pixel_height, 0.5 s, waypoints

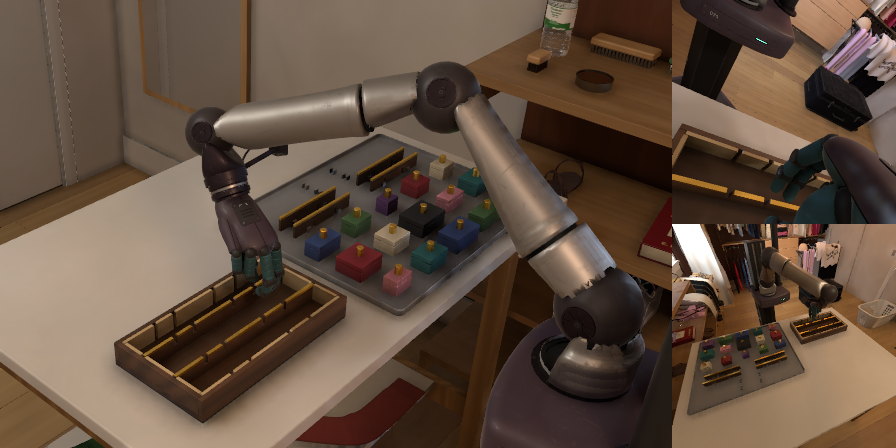R -70 782 1080, 2 100 1, 57 -1 -82, 20, tips 15 29 124, 24 64 125, 6 64 125, -10 41 60, -21 39 54. Base. Camera 880, 3 53 85, 100 -6 0

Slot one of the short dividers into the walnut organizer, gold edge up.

R273246101500586500501t500500500m500500500r500500504l500500503 B500500500
